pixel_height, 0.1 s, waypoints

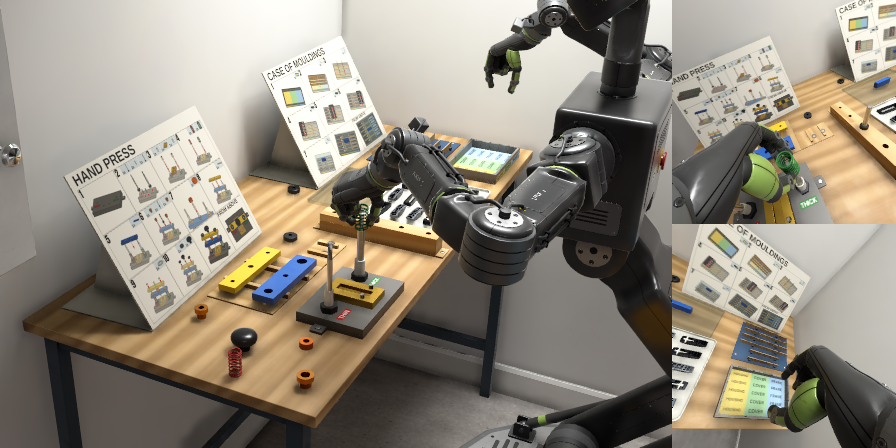R 409 597 2027, 0 100 -1, -69 0 72, 27, tips 15 18 125, 15 75 126, 7 44 74, -10 40 66, -21 39 60. L 61 679 1441, 12 95 30, 90 2 -43, 18, tips 15 -30 124, 24 -65 125, 6 -62 125, -10 -43 56, -22 -42 51. Base. Camera 828, 1 43 90, 100 -2 0

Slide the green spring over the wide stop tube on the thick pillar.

R500084232500499501501t501500500i500500500m499500499r500500499l501500499 L359222139500500501485t502491498i499505498m501504499r500501500l501502501 B501500500
